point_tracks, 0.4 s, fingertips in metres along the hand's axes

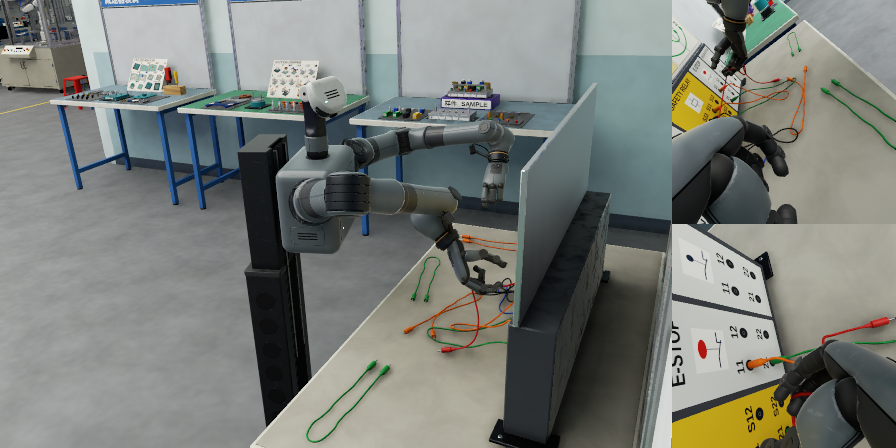R 396 124 1500, 97 21 -8, -22 97 -14, 34, tips 17 20 123, 26 73 124, 6 69 124, -13 41 66. L 490 -59 1962, 6 92 39, 31 -38 87, 14, tips 17 -25 108, 26 -68 109, 6 -43 75, -13 -40 67. Base. Camera 921, -6 -92 -39
0: (448.7, 263.2, 1.510)
1: (499.5, 263.1, 1.503)
2: (495.3, 284.8, 1.496)
3 thumb: (0.017, 0.020, 0.123)
4 index: (0.026, 0.073, 0.124)
5 middle: (0.006, 0.069, 0.124)
6 ring: (-0.013, 0.041, 0.066)
10: (490.0, 168.5, 1.916)
11: (489.1, 202.5, 1.977)
12: (488.1, 206.3, 1.948)
13 thumb: (0.017, -0.025, 0.108)
14 index: (0.026, -0.068, 0.109)
15 middle: (0.006, -0.043, 0.075)
16 ring: (-0.013, -0.040, 0.067)
base: (0.000, 0.000, 0.000)

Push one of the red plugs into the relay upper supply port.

0: (446.6, 263.6, 1.506)
1: (497.7, 263.4, 1.498)
2: (493.0, 286.7, 1.490)
5 middle: (0.006, 0.077, 0.125)
10: (489.2, 168.3, 1.914)
11: (488.5, 202.2, 1.976)
12: (487.4, 206.1, 1.946)
13 thumb: (0.017, -0.025, 0.107)
base: (0.000, 0.000, -0.245)
